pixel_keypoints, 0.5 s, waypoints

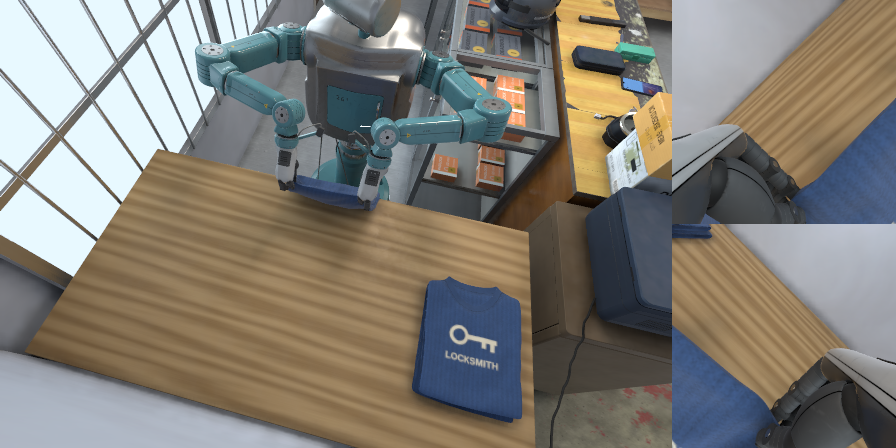R -136 -118 1054, -1 39 92, -24 89 -38, 2, tips 20 31 125, 21 50 125, 5 46 125. L 83 -66 1035, -1 39 92, 24 -89 38, 1, tips 13 -33 125, 21 -48 125, 4 -50 126. Base. Camera 1045, 4 -49 -87

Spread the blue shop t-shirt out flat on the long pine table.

R446446520451472516450477519t500542480i496472484m501487492 L526473520523497516522502520t507459479i496526485m502515491 B500500500
